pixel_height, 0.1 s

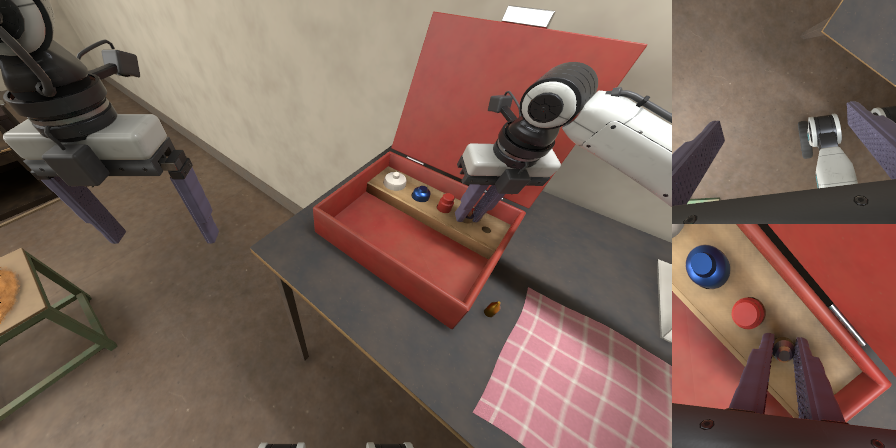R 272 392 381, 0 98 18, 100 0 -3, 21. L -251 295 250, 0 100 0, 100 0 0, 128. Head 0 48. Camera 443, 0 74 67, 100 0 0

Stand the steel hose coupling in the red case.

R468213051500500500515 L162231148
